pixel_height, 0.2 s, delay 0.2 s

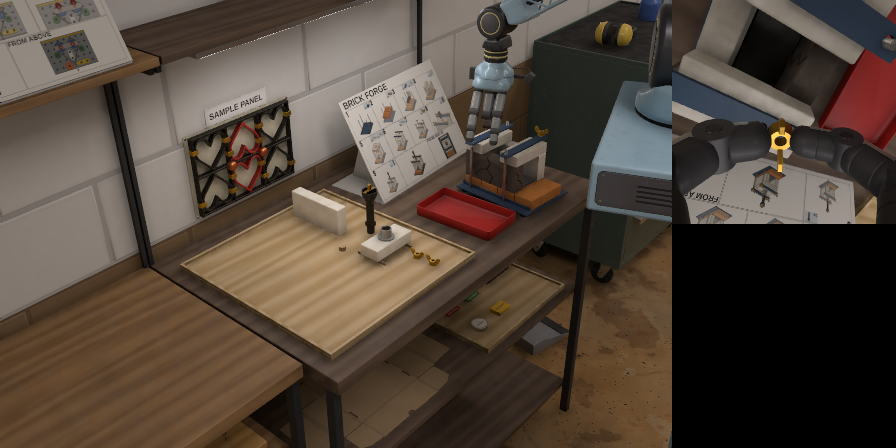R 369 855 1928, -3 100 -5, -39 -5 -92, 12, tips 0 -21 158, 30 100 174, 0 14 159, -30 101 173. Base. Camera 1052, -3 51 86, 100 5 0

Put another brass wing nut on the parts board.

R473145176500508500488t500502499i500500500m500496498r500500500 B500500500
